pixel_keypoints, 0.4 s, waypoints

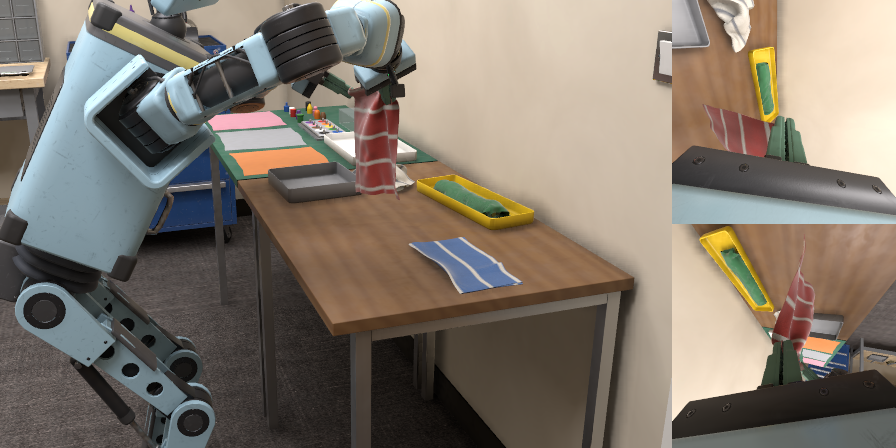R 106 -257 1569, 13 42 90, -86 49 -11, 2. L 28 -306 1797, 85 44 30, 52 -79 -32, 2. Base. Camera 1381, -1 -94 -34

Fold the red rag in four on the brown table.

R552257505561308503553314504 L473265503519297503514311504
